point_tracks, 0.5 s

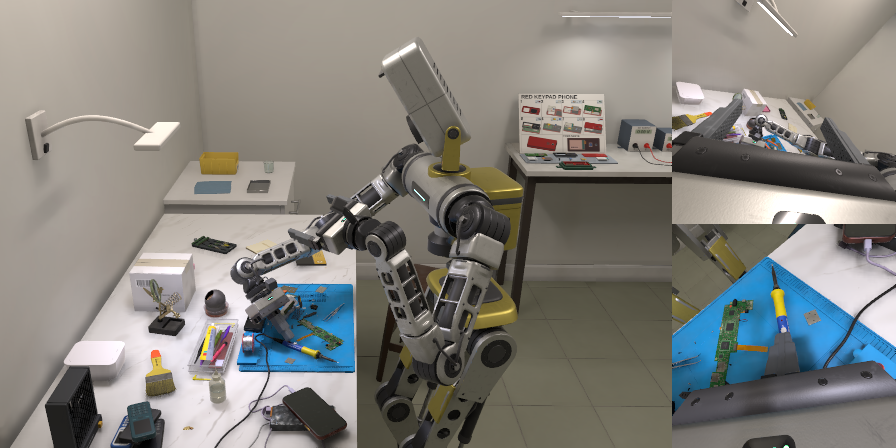R -126 294 1705, 58 81 -9, -57 32 -76, 0. L -47 -16 1370, -68 -23 70, 66 -61 44, 110. Base. Camera 991, 0 -92 -40
0: (261.6, 297.2, 1.716)
1: (289.7, 332.9, 1.712)
2: (285.0, 336.3, 1.697)
10: (352.3, 229.0, 1.287)
11: (333.0, 197.5, 1.399)
12: (291.6, 234.4, 1.342)
base: (0.000, 0.000, 0.000)

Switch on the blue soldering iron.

0: (263.6, 298.4, 1.713)
1: (291.9, 334.1, 1.711)
2: (287.2, 337.6, 1.696)
10: (351.4, 229.5, 1.287)
11: (332.2, 198.0, 1.399)
12: (290.8, 235.0, 1.341)
